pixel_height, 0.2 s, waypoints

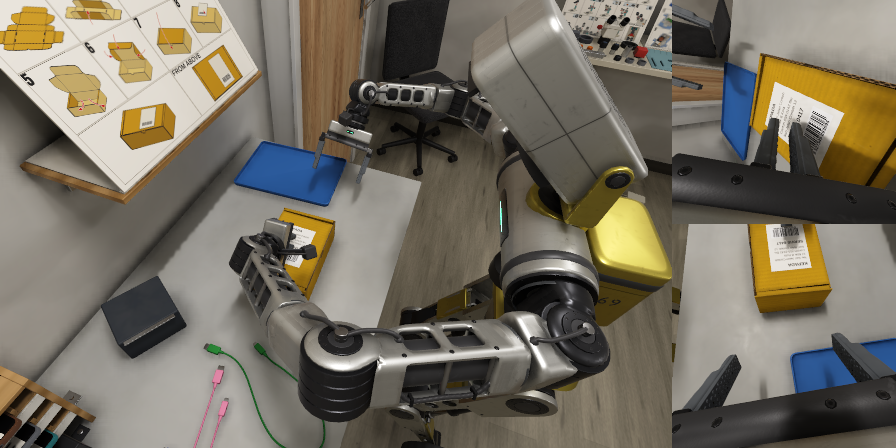R 33 636 737, -28 81 -52, -95 -18 24, 110. L -76 662 519, 23 67 70, -20 74 -64, 14. Base. Camera 770, 3 75 66, 100 -5 0

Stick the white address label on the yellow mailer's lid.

R336170135 L295230100500500500500 B500500500
